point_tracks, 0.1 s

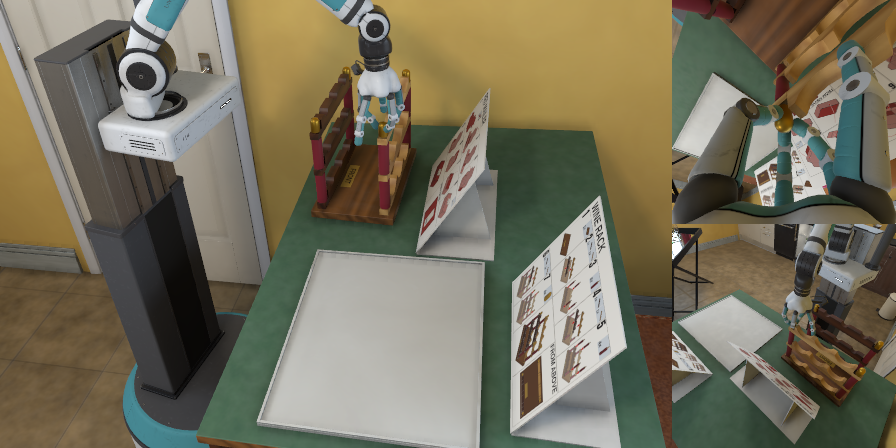R 115 -245 1582, 12 82 56, 91 13 -39, 17, tips 0 -15 145, 89 -29 145, 10 14 146, -10 14 146, -89 -29 145. Base. Camera 1043, -7 -80 -60
0: (377.3, 77.8, 1.515)
1: (374.5, 123.3, 1.589)
2: (388.6, 124.3, 1.575)
3: (0.000, -0.015, 0.145)
4: (0.089, -0.029, 0.145)
5: (0.010, 0.014, 0.146)
6: (-0.010, 0.014, 0.146)
7: (-0.089, -0.029, 0.145)
base: (0.000, 0.000, 0.000)

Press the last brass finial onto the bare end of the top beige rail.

0: (377.0, 82.0, 1.521)
1: (376.9, 127.3, 1.593)
2: (385.4, 127.9, 1.584)
3: (0.000, 0.015, 0.122)
4: (0.090, -0.029, 0.145)
5: (-0.008, -0.011, 0.125)
6: (0.009, -0.010, 0.123)
7: (-0.089, -0.028, 0.145)
